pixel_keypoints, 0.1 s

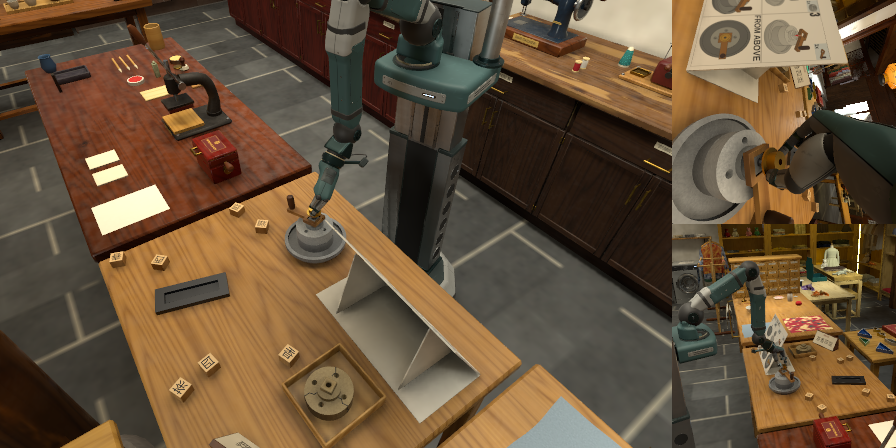R -62 -44 1208, -41 60 69, -19 68 -70, 14, tips 15 26 124, 15 65 125, 6 45 63. Base. Camera 958, -1 -72 -70

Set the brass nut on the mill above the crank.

R493437504478475500476481508t501513497i501488497m500500500 B500500500
